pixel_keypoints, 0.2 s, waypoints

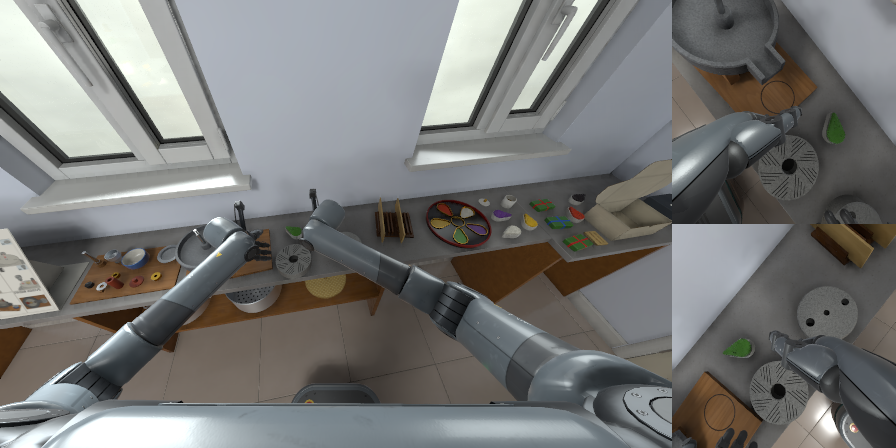R -119 48 763, -80 33 50, 57 18 80, 2, tips 69 89 85, 29 106 120, 6 108 128, -18 105 122. L -205 67 759, 74 10 67, 65 -36 -67, 9, tips 72 -87 86, 29 -109 119, 6 -115 126, -18 -108 121. Base. Head 0 50. Camera 781, 0 -64 -77

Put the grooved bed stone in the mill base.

R490504528460519521467521531t502498500i500502499m500507498r500503499 L404526516441527520438530511t499500500i499500500m500500500r500500500 B500500500 E501500
